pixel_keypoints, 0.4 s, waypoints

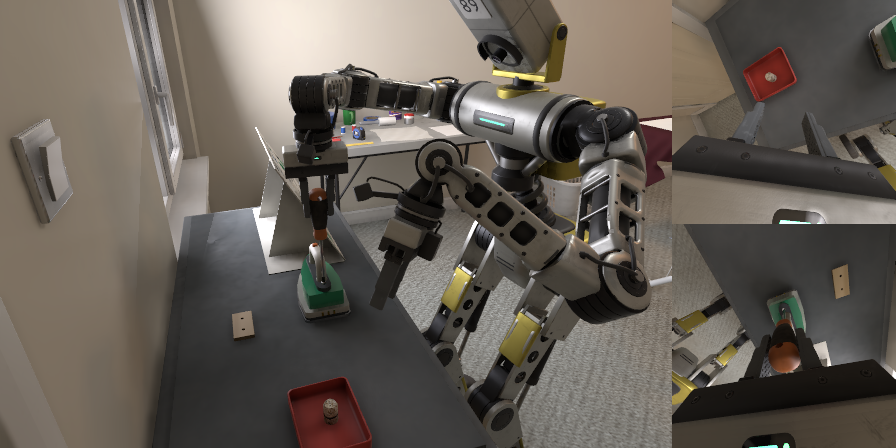R -32 -28 826, 5 90 44, -99 10 -10, 32. L 73 104 658, -33 92 24, 38 -10 92, 54. Base. Camera 574, -4 -90 -43

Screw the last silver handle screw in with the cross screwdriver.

R476384502485480491477475513 L577493500 B500500500
